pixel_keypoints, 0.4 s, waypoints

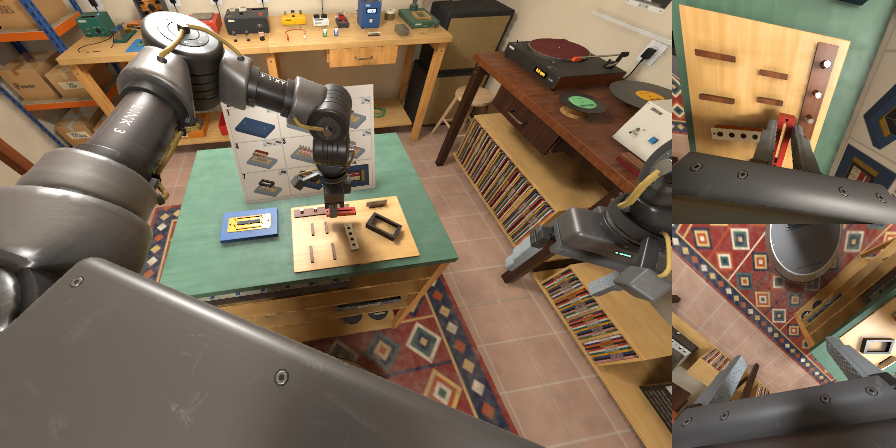R 343 79 385, 0 59 81, -94 -29 21, 110. L -9 -40 689, 0 58 81, -10 -81 58, 21. Base. Head 21 54. Camera 595, 0 -59 -81

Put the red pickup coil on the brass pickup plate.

R789510500 L426419456437465453438474470 B500500500
